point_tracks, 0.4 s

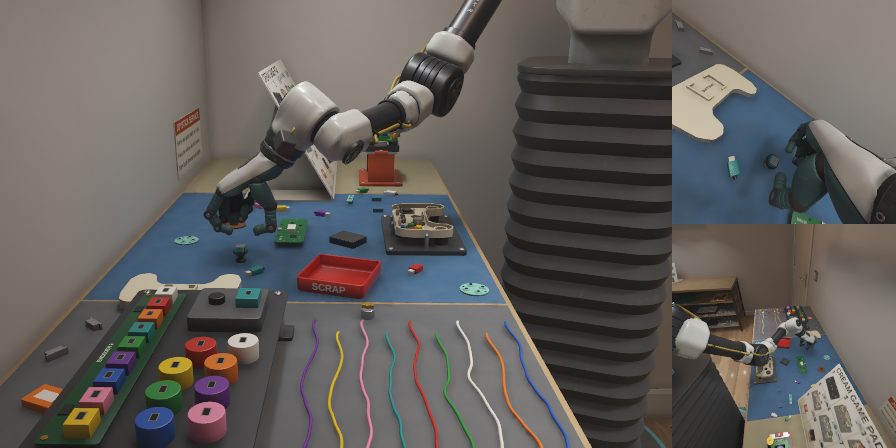R -146 20 1011, 1 95 31, -100 -2 9, 18, tips 17 24 107, 17 70 108, 7 43 74, -10 40 66, -22 39 59. Base. Camera 372, 0 -95 -31
0: (238.5, 161.5, 0.974)
1: (254.8, 235.8, 1.010)
2: (231.0, 235.3, 1.013)
3: (0.017, 0.024, 0.107)
4: (0.017, 0.070, 0.108)
5: (0.007, 0.043, 0.074)
6: (-0.010, 0.040, 0.066)
7: (-0.022, 0.039, 0.059)
base: (0.000, 0.000, 0.000)

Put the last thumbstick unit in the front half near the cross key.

0: (237.4, 170.7, 0.977)
1: (253.4, 244.5, 1.013)
2: (229.6, 243.8, 1.017)
3: (0.017, 0.023, 0.107)
4: (0.017, 0.071, 0.108)
5: (0.007, 0.044, 0.074)
7: (-0.021, 0.039, 0.059)
